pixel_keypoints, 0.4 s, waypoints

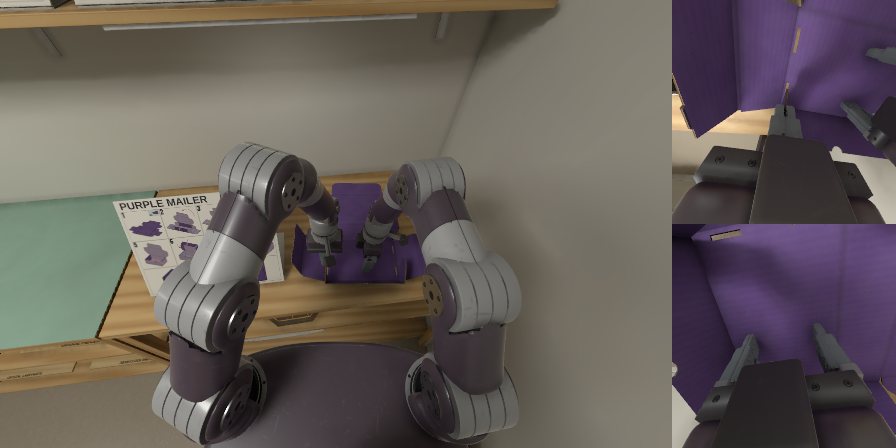R 94 110 856, -13 61 78, -3 -79 61, 79. L -31 107 777, -1 64 77, 100 1 0, 3. Base. Head 0 52. Camera 759, 0 -62 -79

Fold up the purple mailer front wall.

R536520505529573499526531507 L489510554495544550485544549 B500500500
